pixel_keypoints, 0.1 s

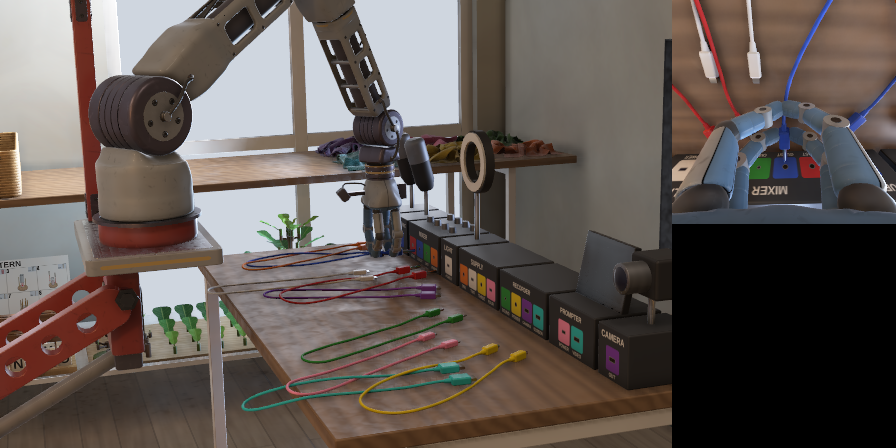R 95 53 2185, 5 98 21, -28 -19 94, 0, tips 18 -6 144, 18 4 143, -18 11 146, -18 -11 146. Base. Camera 527, -3 -98 -20

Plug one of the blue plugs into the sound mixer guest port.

R544451500549539501546536501t501531477i500458463m500450457r500550459
